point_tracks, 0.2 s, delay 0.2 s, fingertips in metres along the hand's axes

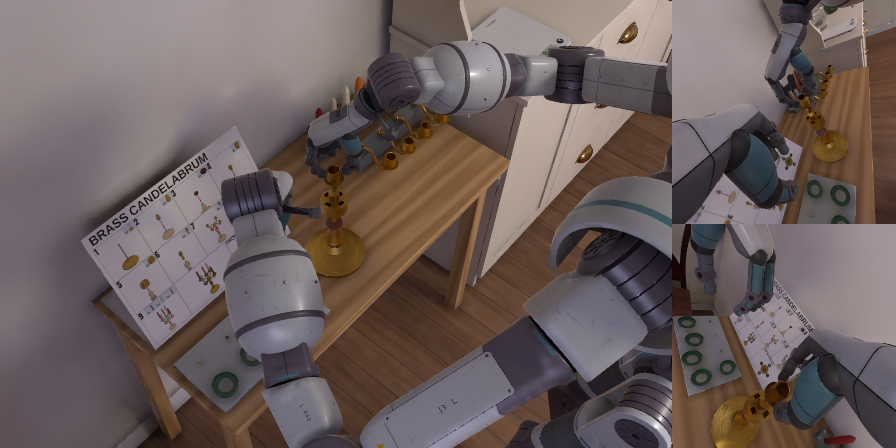R -7 -114 1607, 2 61 79, -100 -5 6, 18, tips 17 30 153, 29 82 154, 9 56 87. L -106 2 1482, 1 61 80, -2 80 -61, 44, tips 21 -26 153, 30 -90 154, 6 -90 154. Base. Camera 1485, -1 -61 -79
0: (330.5, 125.9, 1.512)
1: (340.9, 167.9, 1.606)
2: (322.5, 167.0, 1.608)
3 thumb: (0.017, 0.030, 0.153)
4 index: (0.029, 0.082, 0.154)
5 middle: (0.009, 0.056, 0.087)
10: (274.4, 183.0, 1.386)
11: (278.1, 237.5, 1.463)
12: (280.2, 210.8, 1.501)
13 thumb: (0.021, -0.026, 0.153)
14 index: (0.030, -0.090, 0.154)
15 middle: (0.006, -0.090, 0.154)
base: (0.000, 0.000, 0.000)

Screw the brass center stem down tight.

0: (330.5, 125.8, 1.513)
1: (336.6, 167.5, 1.607)
2: (326.9, 167.1, 1.608)
3 thumb: (0.007, 0.044, 0.153)
4 index: (0.039, 0.068, 0.154)
5 middle: (0.009, 0.056, 0.086)
10: (274.4, 182.9, 1.387)
11: (278.1, 237.4, 1.463)
12: (280.3, 210.6, 1.501)
